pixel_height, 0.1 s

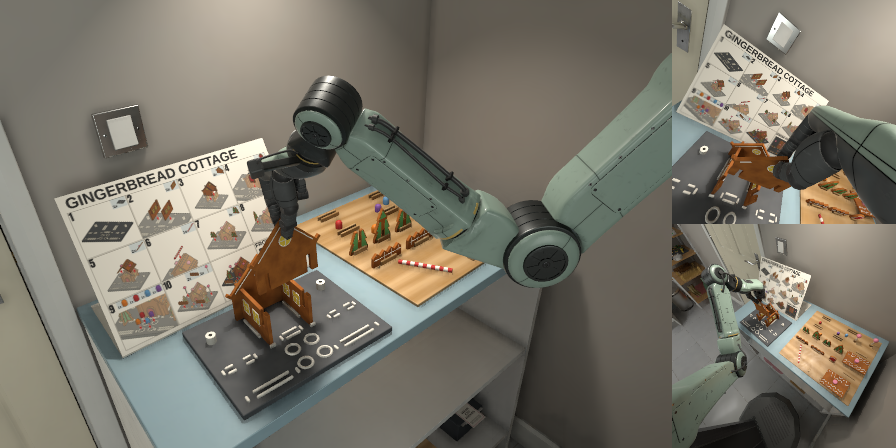R -102 404 702, -4 100 6, -49 -7 87, 0, tips 19 44 149, 22 65 151, 8 54 76, -14 52 68. Camera 631, -2 50 87, 100 4 0

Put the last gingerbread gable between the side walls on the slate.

R277239208499500500500t502513496i503486495m500500500r500500500
